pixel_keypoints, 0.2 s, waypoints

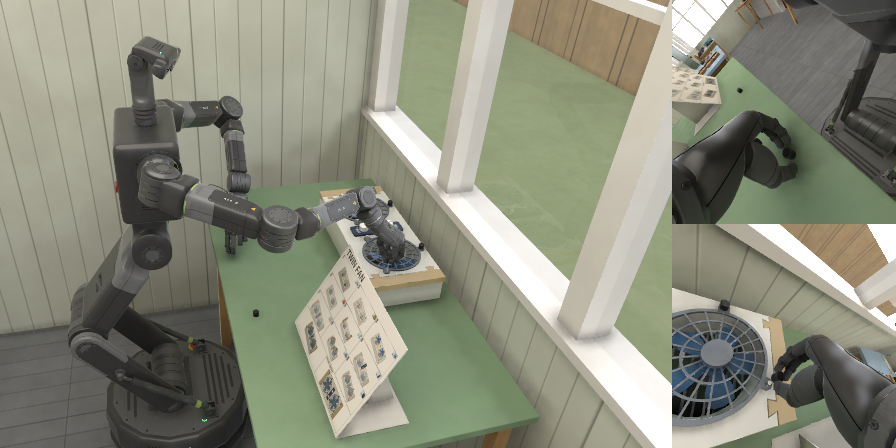R 162 102 1800, -6 84 54, 97 17 -16, 7, tips 15 34 124, 25 59 125, 6 54 125, -10 42 56, -22 42 51. L -356 78 2031, -6 84 54, -3 -55 84, 30, tips 15 -24 124, 24 -69 125, 6 -69 125, -10 -40 66, -21 -39 59. Base. Camera 2006, 6 -84 -54

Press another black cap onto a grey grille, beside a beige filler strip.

R556499500548548500554550501t503520492i497487495m499492496r500500500l501500501 L395489500397525502395540498t499499499i500500500m500500500r500500500l500500500
